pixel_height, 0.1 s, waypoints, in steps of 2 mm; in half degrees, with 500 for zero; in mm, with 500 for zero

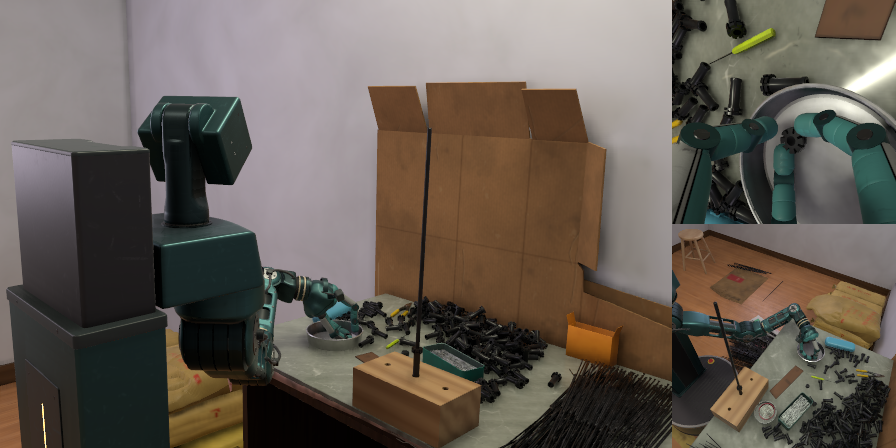R 41 558 1482, 63 77 12, -75 64 -15, 19, tips 0 -15 150, 16 9 152, -16 9 152. Camera 1303, 0 19 98, 100 -2 0

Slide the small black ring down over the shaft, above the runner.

R347330375501500501483t500502499i491494496m509494496
